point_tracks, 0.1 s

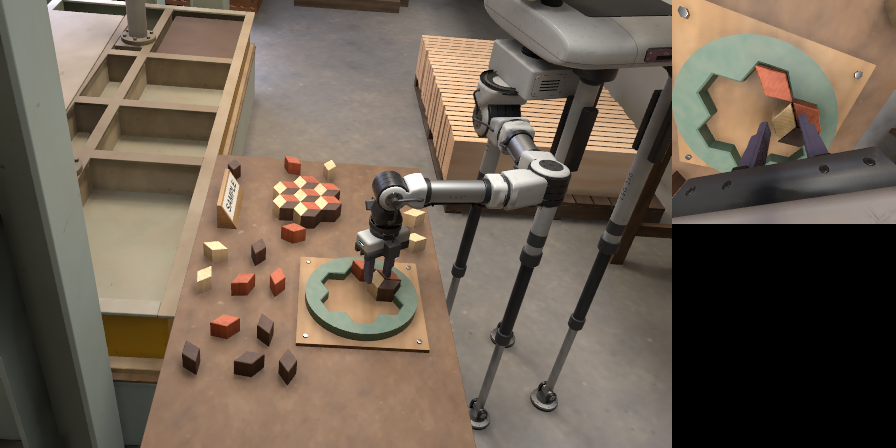R 93 112 1472, -8 80 59, 85 -25 45, 40. Base. Camera 1020, 9 -80 -59
0: (383.2, 230.4, 1.401)
1: (365.6, 277.0, 1.459)
2: (387.6, 269.4, 1.486)
base: (0.000, 0.000, 0.000)

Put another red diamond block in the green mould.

0: (383.1, 227.4, 1.399)
1: (365.5, 274.2, 1.456)
2: (387.6, 266.7, 1.483)
